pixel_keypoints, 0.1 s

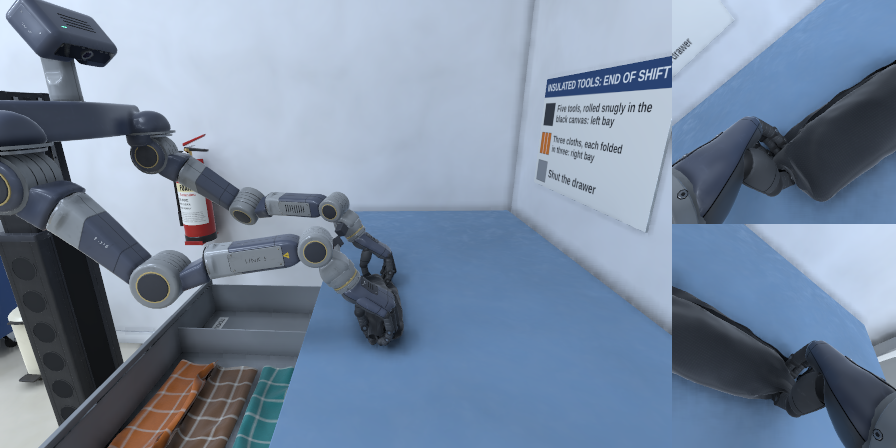R 86 229 752, 5 93 36, 99 -1 -11, 14, tips 15 31 124, 21 60 126, 4 59 125, -13 55 121, -28 63 110. L 114 157 977, 3 97 23, -99 1 12, 24, tips 15 -27 124, 21 -67 126, 4 -64 125, -12 -57 122, -27 -61 109. Base. Camera 1282, -4 -95 -30

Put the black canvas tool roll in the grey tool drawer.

R539586500533659499545660501t500505500i500493499m500495500r500495500l500494500 L540522500535585499545585501t500495500i500507499m500505500r500506500l500505500
